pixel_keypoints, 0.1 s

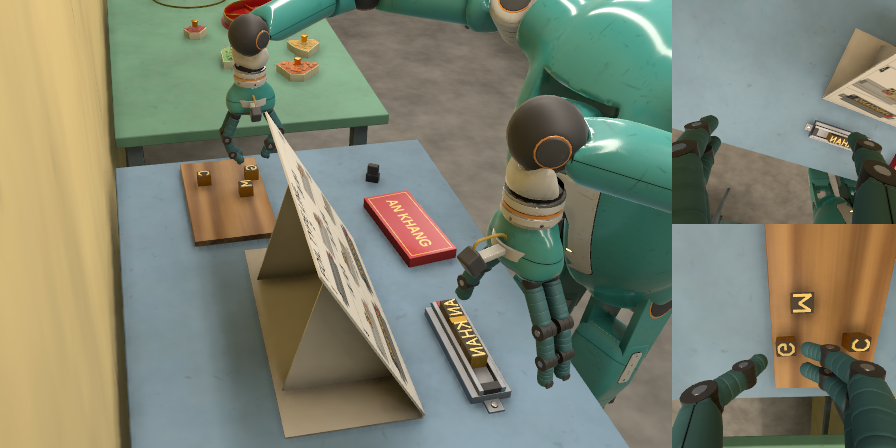R -160 -138 1546, -4 82 57, -96 13 -24, 33, tips 0 -25 145, 12 25 147, -12 24 146. L 185 111 876, -3 82 56, -50 -50 70, 126, tips 0 75 145, 12 -74 147, -12 -74 147. Base. Camera 836, 3 -82 -57

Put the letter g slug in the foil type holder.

R414309501430392501400396500t500500500i500500500m500500500 L687517500 B500500500
